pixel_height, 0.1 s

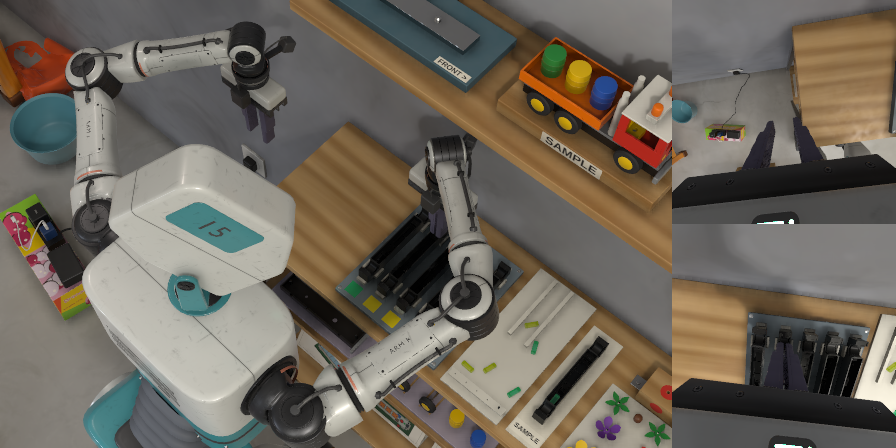R 165 1682 966, 2 100 0, 72 -1 -69, 4. L -185 1602 1151, 0 100 0, 74 0 -68, 35. Base. Camera 1734, -2 86 50, 100 2 0

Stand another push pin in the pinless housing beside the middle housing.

R438227052500501500502
